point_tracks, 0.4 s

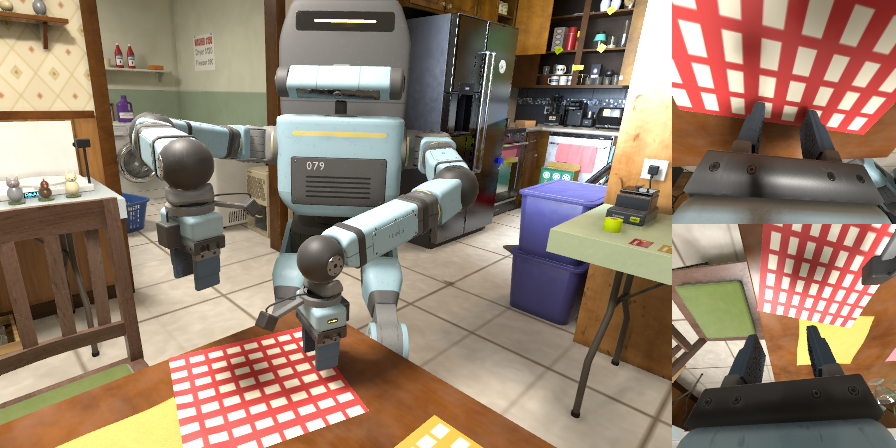R -221 78 652, -2 95 30, 75 22 -63, 53. L -28 221 715, -2 95 30, -44 -28 85, 45. Camera 1192, 2 -95 -30
0: (188.7, 198.8, 0.616)
1: (183.2, 266.2, 0.675)
2: (207.9, 279.7, 0.629)
10: (319.4, 288.0, 0.679)
11: (311.6, 341.2, 0.743)
12: (326.9, 361.6, 0.687)

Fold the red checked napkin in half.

0: (200.4, 258.4, 0.604)
1: (199.1, 321.3, 0.665)
2: (214.0, 340.6, 0.614)
10: (319.4, 288.2, 0.679)
11: (311.6, 341.4, 0.743)
12: (326.9, 361.8, 0.687)
